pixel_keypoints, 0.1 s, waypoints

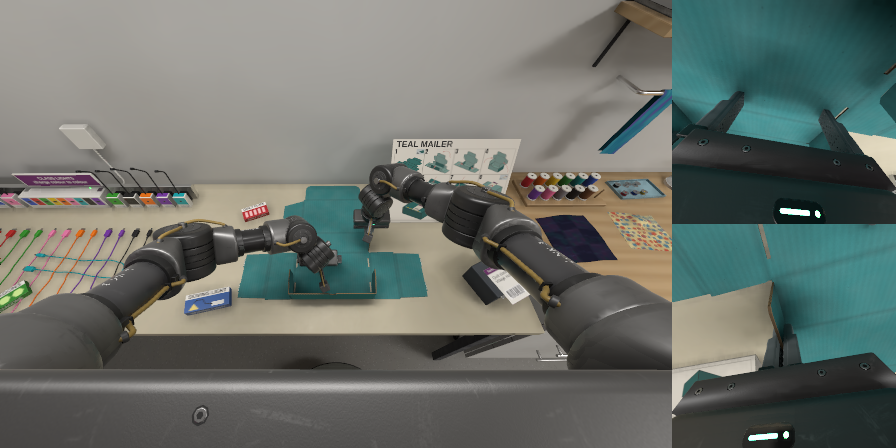R 112 28 884, 2 45 89, -100 1 2, 2. L -51 124 853, 0 22 98, -100 1 0, 105. Base. Head 0 55. Camera 786, 0 -58 -82

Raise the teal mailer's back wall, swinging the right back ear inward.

R535486500532510501529510501 L481551514464555512501556511 B500500500 E502498
